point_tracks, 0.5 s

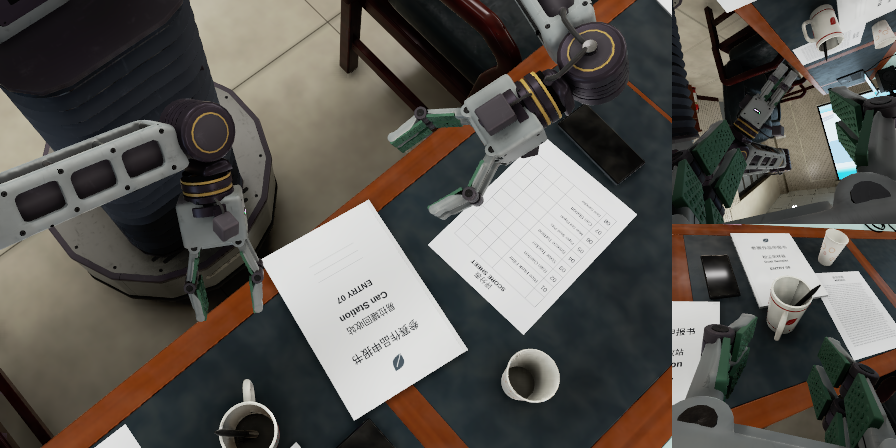R -144 99 914, 12 93 34, -99 15 -7, 62. L 103 -60 830, -81 52 27, 44 85 -30, 89. Camera 1078, 1 -35 -94
0: (211.8, 213.3, 0.873)
1: (258.1, 292.5, 0.917)
2: (197.4, 301.9, 0.911)
10: (506.5, 118.6, 0.798)
11: (441.8, 211.5, 0.814)
12: (398.8, 137.5, 0.846)

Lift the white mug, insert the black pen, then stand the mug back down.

done
